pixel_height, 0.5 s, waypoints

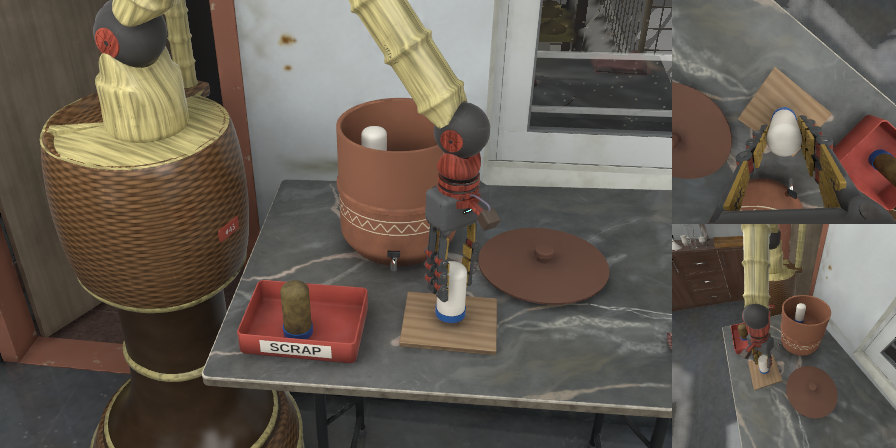R 163 794 1032, -1 100 0, -86 0 -50, 46. Camera 890, -2 55 84, 100 4 0

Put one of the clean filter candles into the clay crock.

R464158274501467500491
